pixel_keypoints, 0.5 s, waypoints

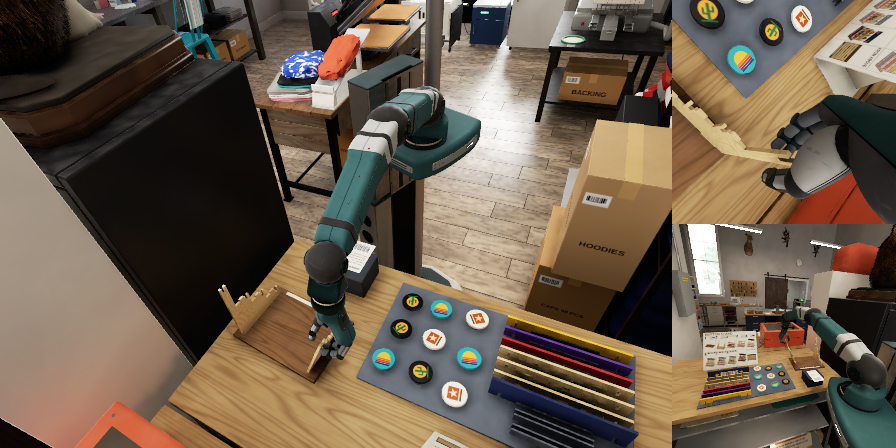R -35 254 859, -52 57 64, 74 67 1, 21, tips 16 29 124, 24 65 125, 7 64 125. Base. Camera 1845, -13 -72 -68

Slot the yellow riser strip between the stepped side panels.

R484619521450639526465662524t500500500i500500500m500500500
